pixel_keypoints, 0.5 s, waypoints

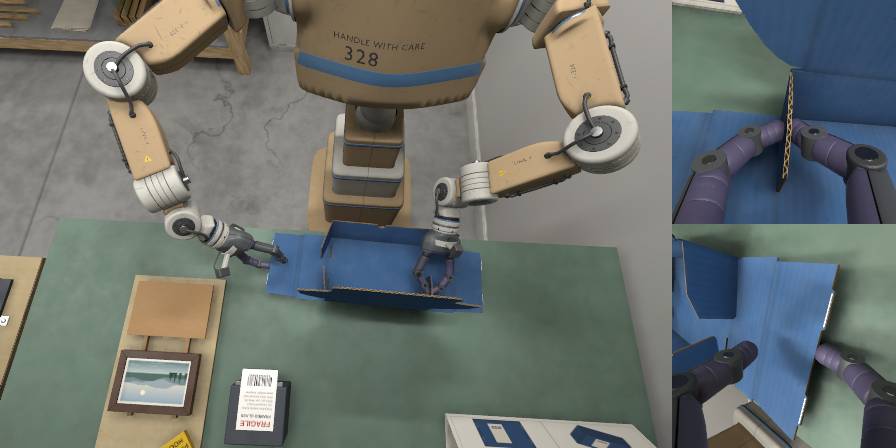R -151 93 783, 65 44 62, -75 28 60, 44, tips 0 -28 146, 0 32 147. L 225 158 766, -15 96 22, -98 -12 -16, 0, tips 0 8 144, 0 -5 144. Base. Camera 824, 1 -29 -96

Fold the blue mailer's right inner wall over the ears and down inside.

R419514404466544432451549418t500500500i500493500 L596525505585595508593596504t500481490i500525485
